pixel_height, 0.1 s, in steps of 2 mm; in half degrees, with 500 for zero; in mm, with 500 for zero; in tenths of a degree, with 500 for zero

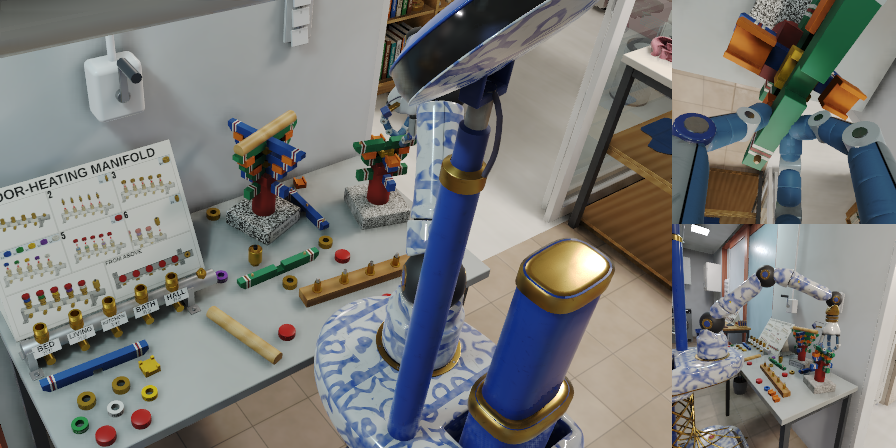R 240 1007 1531, -3 100 6, -36 -6 93, 10, tips 0 -18 146, 5 9 142, -5 9 142. Base. Camera 1964, 6 64 76, 100 -9 0

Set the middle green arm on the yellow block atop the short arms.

R398137477496501499516t500533479i474479474m527479473 B500500500
